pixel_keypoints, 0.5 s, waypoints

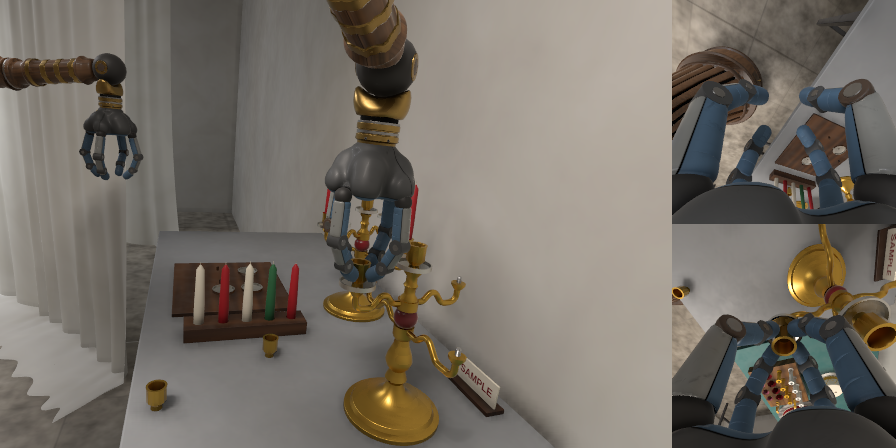R 35 62 611, -11 97 23, 74 24 -63, 24, tips 0 -22 178, 22 -2 179, 2 22 178, -21 3 179. L -649 -151 1191, -11 97 24, -5 -24 97, 59, tips 0 40 179, 39 0 179, 0 -39 179, -39 0 179. Camera 468, 11 -97 -24

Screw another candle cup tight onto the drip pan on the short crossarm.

R533441500519555497527565503t500514492i479506488m494480489r524493487 L276358500282419497271424504t500501500i500500500m500500500r500500500
